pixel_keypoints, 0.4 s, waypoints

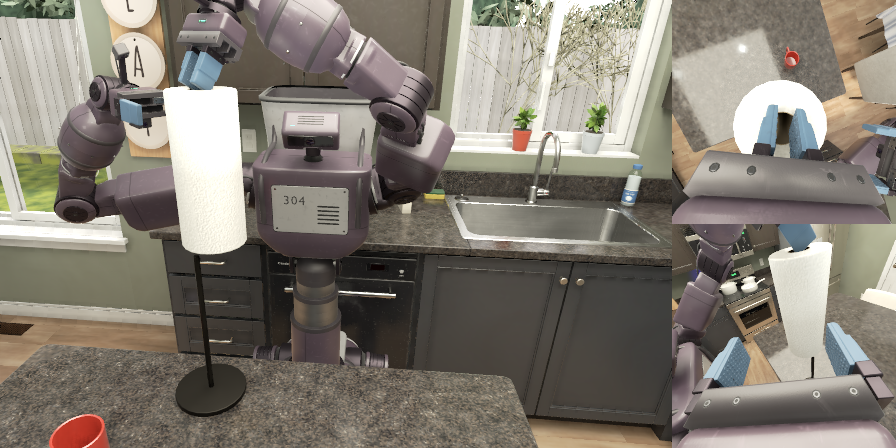R -344 -222 873, 80 34 -49, -59 29 -75, 94. L -223 -230 712, -31 95 -7, -82 -23 52, 18. Camera 1636, 2 -92 -39

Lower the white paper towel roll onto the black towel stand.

R291312500 L362185497327285501344288496
